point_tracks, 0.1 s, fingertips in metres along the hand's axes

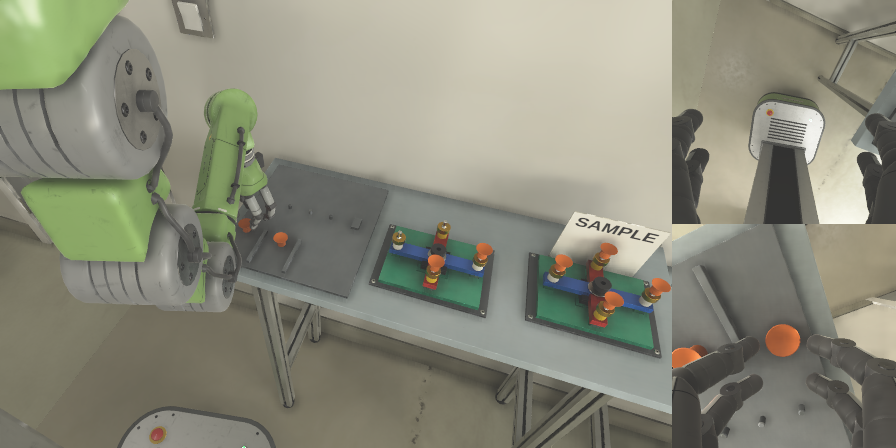R -185 -22 934, -1 68 73, -77 -47 43, 37, tips 18 -27 146, 18 27 146, -18 27 147, -18 -27 147. L -434 -107 842, 0 67 74, 100 -1 2, 126, tips 18 74 147, 18 -74 147, -18 -74 147, -18 74 147. Base. Camera 721, 0 -67 -74
0: (241.0, 170.4, 0.846)
1: (258.7, 219.0, 0.922)
2: (240.5, 206.9, 0.947)
3 thumb: (0.018, -0.027, 0.146)
4 index: (0.018, 0.027, 0.146)
5 middle: (-0.018, 0.027, 0.147)
6 ring: (-0.018, -0.027, 0.147)
10: (87.1, 115.5, 0.754)
11: (150.6, 167.7, 0.844)
12: (75.2, 168.6, 0.841)
13 thumb: (0.018, 0.074, 0.147)
14 index: (0.018, -0.074, 0.147)
15 middle: (-0.018, -0.074, 0.147)
16 ring: (-0.018, 0.074, 0.147)
base: (0.000, 0.000, 0.000)

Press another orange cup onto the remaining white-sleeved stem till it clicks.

0: (242.3, 177.2, 0.858)
1: (258.3, 223.6, 0.936)
2: (243.0, 213.2, 0.957)
3 thumb: (0.018, -0.023, 0.146)
4 index: (0.018, 0.022, 0.146)
5 middle: (-0.018, 0.021, 0.147)
6 ring: (-0.018, -0.022, 0.147)
10: (87.2, 115.6, 0.753)
11: (150.7, 167.8, 0.843)
12: (75.3, 168.6, 0.841)
